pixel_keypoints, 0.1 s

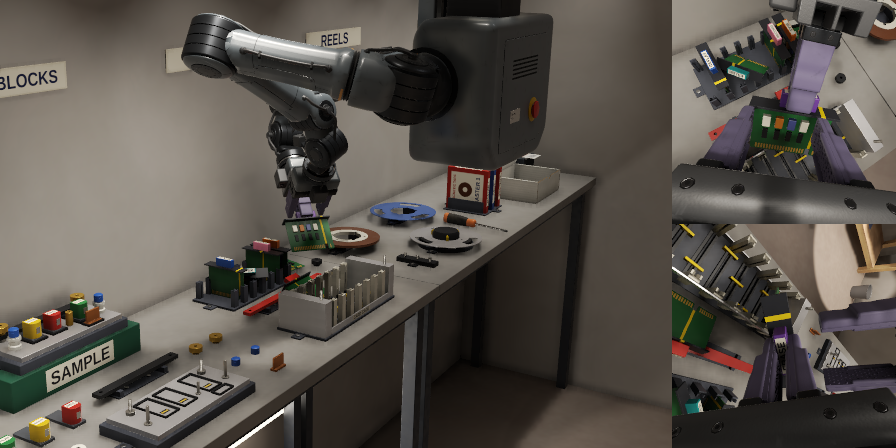R -70 -23 2076, 23 87 -43, 27 -48 -83, 11. L -68 -34 2024, -23 59 78, 94 -9 34, 60. Base. Camera 1626, 1 -96 -28

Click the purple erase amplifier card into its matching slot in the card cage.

R457416499467487497469480502 L464430495472493486438498486
